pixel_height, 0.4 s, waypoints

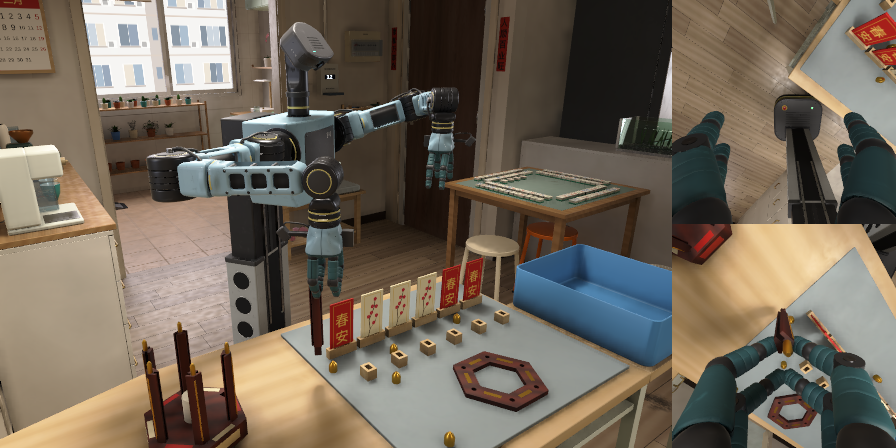R -23 419 860, 1 100 0, 16 0 99, 7, tips 18 -11 130, 19 12 130, -19 5 128, -19 -5 128. L 292 329 1383, 0 100 0, -37 0 -93, 112, tips 19 66 131, 19 -66 131, -19 -66 131, -19 66 131. Base. Camera 620, 0 32 95, 100 1 0

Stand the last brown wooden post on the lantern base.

R258307200500563501493t500519491i500471483m500480488r500521487 L439178291500500500500 B500500500
